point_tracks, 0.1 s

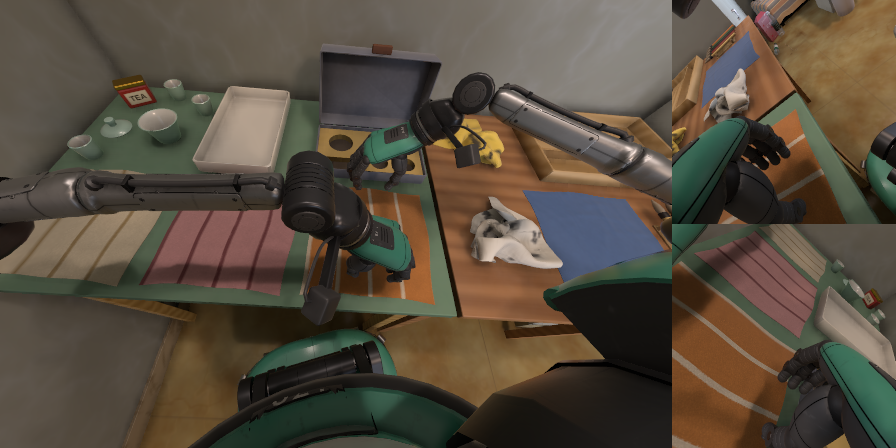R 81 -85 478, -6 49 87, -100 -7 -3, 48, tips 15 15 124, 21 78 125, 4 78 125, -12 79 122, -27 81 109. L 65 85 386, -7 49 87, -100 -7 -4, 47, tips 15 -16 125, 21 -78 125, 4 -78 125, -12 -79 122, -27 -81 109. Base. Head -15 47. Camera 421, 6 -50 -87
0: (387.5, 136.7, 0.374)
1: (388.5, 184.3, 0.479)
2: (357.1, 181.9, 0.478)
3: (0.015, 0.015, 0.124)
4: (0.021, 0.078, 0.125)
5: (0.004, 0.078, 0.125)
6: (-0.012, 0.079, 0.122)
7: (-0.027, 0.081, 0.109)
10: (392.7, 243.4, 0.282)
11: (353.1, 271.1, 0.385)
12: (391.9, 273.4, 0.387)
13: (0.015, -0.016, 0.125)
14: (0.021, -0.078, 0.125)
15: (0.004, -0.078, 0.125)
16: (-0.012, -0.079, 0.122)
17: (-0.027, -0.081, 0.109)
base: (0.000, 0.000, 0.000)
head: (-0.262, 0.820)

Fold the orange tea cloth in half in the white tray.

0: (385.3, 143.9, 0.386)
1: (386.7, 188.8, 0.491)
2: (356.2, 186.5, 0.490)
10: (390.0, 248.9, 0.292)
11: (352.2, 274.4, 0.395)
12: (390.0, 276.7, 0.398)
13: (0.015, -0.015, 0.125)
